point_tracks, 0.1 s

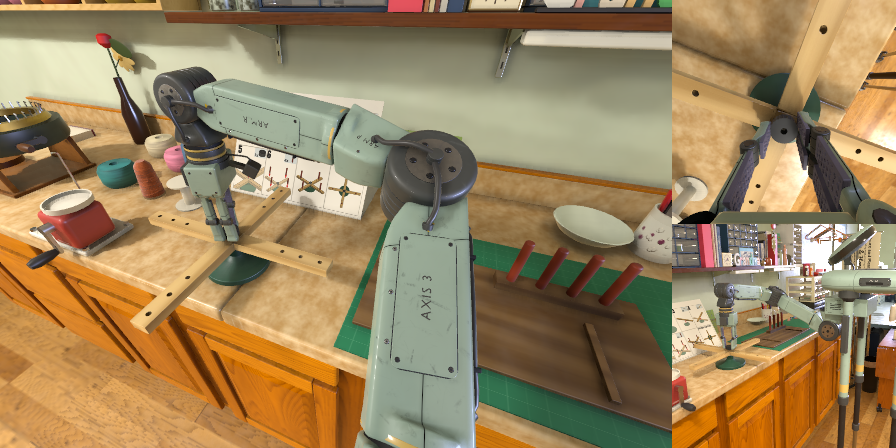R -216 4 566, 1 80 60, -1 60 -80, 32. Base. Camera 446, 0 -80 -61
0: (211.5, 170.9, 0.493)
1: (231.6, 217.4, 0.586)
2: (223.3, 233.3, 0.545)
base: (0.000, 0.000, 0.000)

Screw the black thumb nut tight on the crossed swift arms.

0: (211.6, 170.1, 0.493)
1: (231.4, 215.4, 0.591)
2: (222.6, 234.2, 0.541)
